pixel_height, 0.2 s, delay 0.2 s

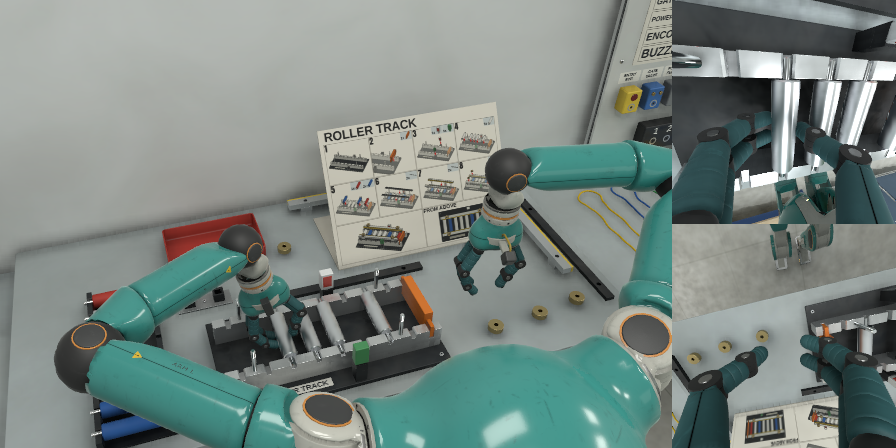R 269 831 889, -1 100 -1, -99 -1 -14, 35, tips 0 -26 145, 12 26 146, -12 26 146. L -95 946 870, 24 97 8, 92 -26 29, 22, tips 0 20 145, 12 -20 146, -12 -19 147. Base. Camera 1003, 0 62 78, 100 0 0

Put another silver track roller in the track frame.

R485281172t500499500i500499500m500499500 L281334054500500500505t500503500i500497500m500497500 B500500500
